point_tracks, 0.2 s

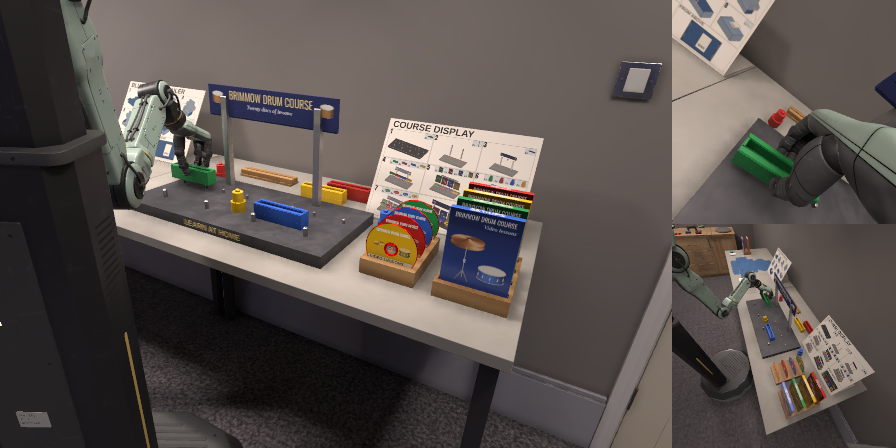R -440 -173 1310, -4 91 41, 47 -35 81, 31, tips 20 29 148, 31 78 150, 8 79 150, -14 51 68. Base. Camera 485, 4 -91 -41
0: (188.9, 128.3, 1.261)
1: (186.6, 169.2, 1.290)
2: (198.7, 165.3, 1.331)
3: (0.020, 0.029, 0.148)
4: (0.031, 0.078, 0.150)
5: (0.008, 0.079, 0.150)
6: (-0.014, 0.051, 0.068)
base: (0.000, 0.000, 0.000)

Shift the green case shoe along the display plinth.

0: (189.4, 128.8, 1.265)
1: (189.1, 169.0, 1.299)
2: (197.9, 166.2, 1.328)
3: (0.022, 0.049, 0.143)
4: (0.030, 0.067, 0.147)
5: (0.007, 0.070, 0.146)
